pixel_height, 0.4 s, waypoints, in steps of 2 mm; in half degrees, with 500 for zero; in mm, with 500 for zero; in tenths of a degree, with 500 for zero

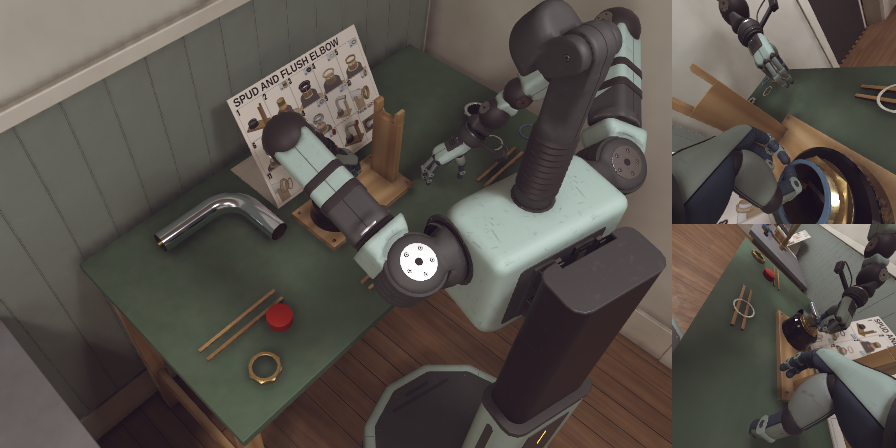R 259 1138 1040, 0 100 -1, -98 0 -18, 68, tips 13 -1 104, 20 79 106, 5 79 105, -8 34 55. L 21 1128 1011, 2 100 -7, -82 -3 -57, 0, tips 15 -29 90, 16 -46 91, 6 -37 54, -8 -36 48. Base. Camera 2013, 0 79 62, 100 0 0

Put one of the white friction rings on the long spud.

R443176438500500500500t500500500i500499500m500500500 L345182442500500500506t500503500i499494500m500500508r500501506 B500500500
